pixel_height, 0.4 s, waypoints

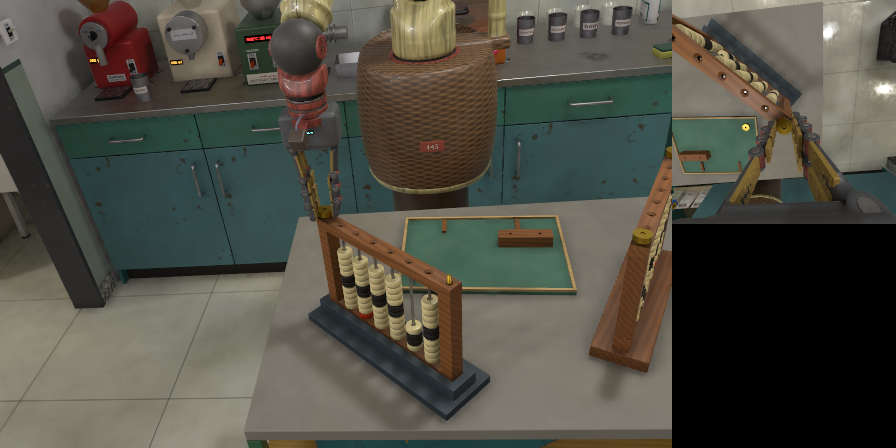R -87 529 883, 1 100 1, -99 1 14, 24. Base. Camera 781, -7 54 84, 99 12 0

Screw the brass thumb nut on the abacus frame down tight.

R324204252500500500515 B500500500
